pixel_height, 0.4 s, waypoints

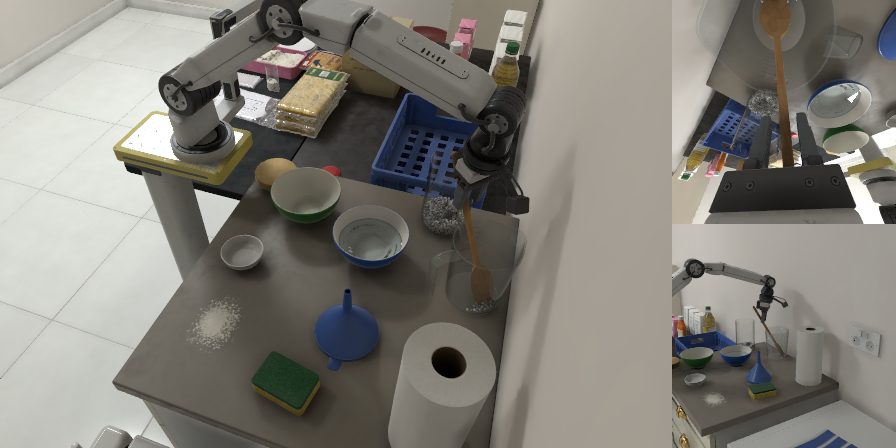R 224 573 608, -4 99 13, -88 3 -48, 28. Camera 769, 0 72 69, 100 0 0

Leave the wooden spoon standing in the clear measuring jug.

R467195200500500500515
